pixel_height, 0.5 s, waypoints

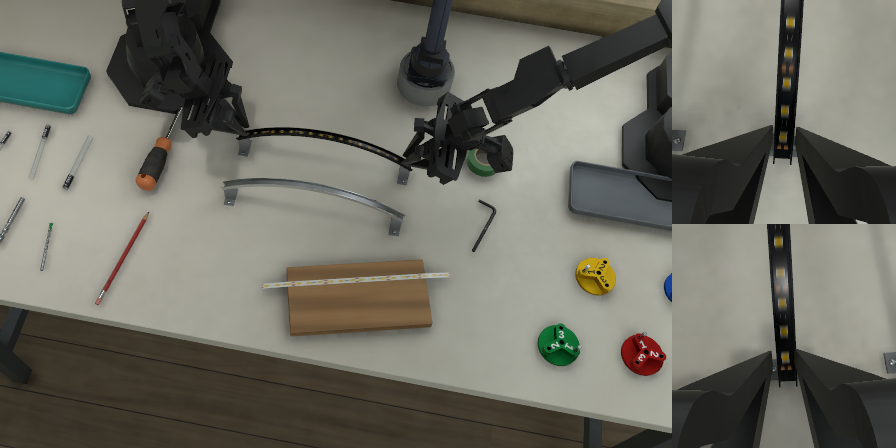R -110 1040 720, 50 86 -10, -18 0 -98, 14. L 173 1039 666, -50 86 9, 18 0 98, 14. Camera 1098, 4 89 46, 100 -5 0

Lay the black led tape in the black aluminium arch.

R226108111501502506515 L424141111500500495514
